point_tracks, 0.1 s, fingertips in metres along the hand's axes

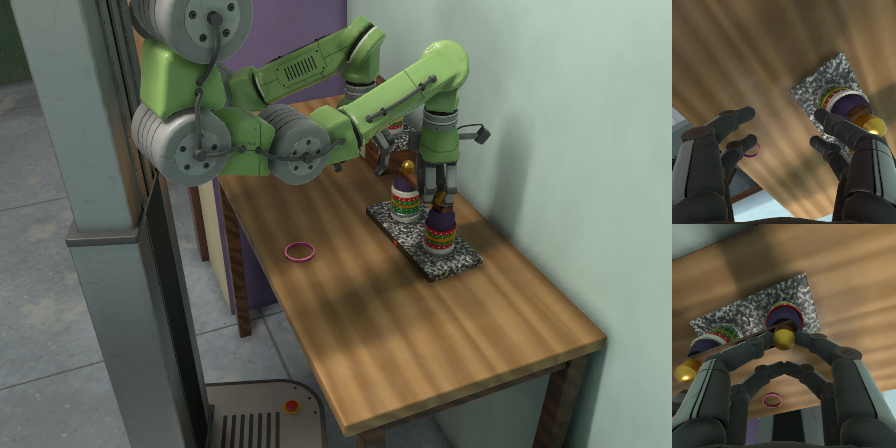R 182 -51 1233, 1 82 58, 10 57 -81, 17, tips 19 -16 145, 18 17 146, -18 5 141, -18 -5 141. L 48 -123 1347, 1 82 58, 97 12 -20, 65, tips 18 41 146, 18 -40 146, -18 -41 147, -18 40 147. Base. Camera 1617, -2 -82 -58
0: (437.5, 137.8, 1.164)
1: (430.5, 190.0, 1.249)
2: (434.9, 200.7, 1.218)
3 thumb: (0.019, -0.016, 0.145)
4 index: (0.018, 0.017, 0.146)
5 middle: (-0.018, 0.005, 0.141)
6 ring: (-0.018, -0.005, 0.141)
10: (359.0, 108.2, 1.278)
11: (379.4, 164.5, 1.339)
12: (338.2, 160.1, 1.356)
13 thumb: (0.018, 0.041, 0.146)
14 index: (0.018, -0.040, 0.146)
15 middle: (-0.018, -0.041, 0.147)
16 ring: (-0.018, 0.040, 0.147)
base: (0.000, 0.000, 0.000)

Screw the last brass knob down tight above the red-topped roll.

0: (437.5, 136.4, 1.165)
1: (432.1, 190.8, 1.243)
2: (433.1, 197.3, 1.225)
3 thumb: (0.018, 0.015, 0.127)
4 index: (0.018, -0.028, 0.116)
5 middle: (-0.018, -0.024, 0.121)
6 ring: (-0.018, 0.024, 0.121)
10: (359.1, 108.2, 1.278)
11: (379.5, 164.5, 1.339)
12: (338.2, 160.1, 1.356)
14 index: (0.018, -0.041, 0.146)
15 middle: (-0.018, -0.040, 0.147)
16 ring: (-0.018, 0.040, 0.146)
